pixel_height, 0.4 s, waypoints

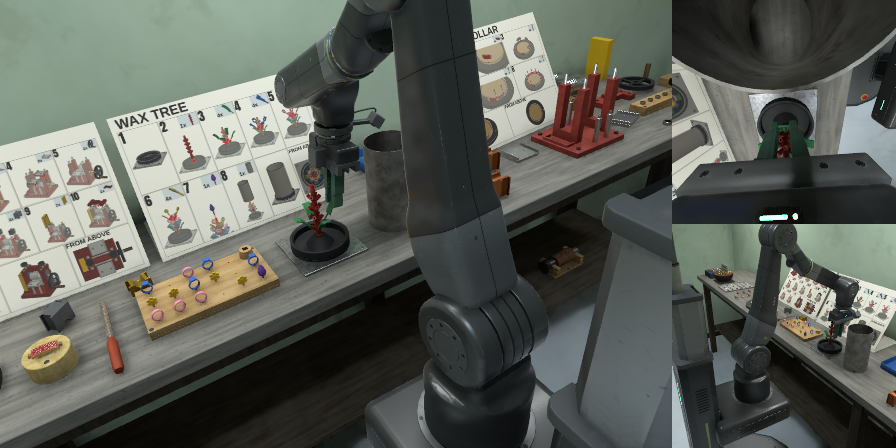R -54 486 840, -10 99 -5, 49 1 -87, 15. Base. Camera 584, -6 54 84, 99 10 0

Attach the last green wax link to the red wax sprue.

R332198095500500501485 B500500500
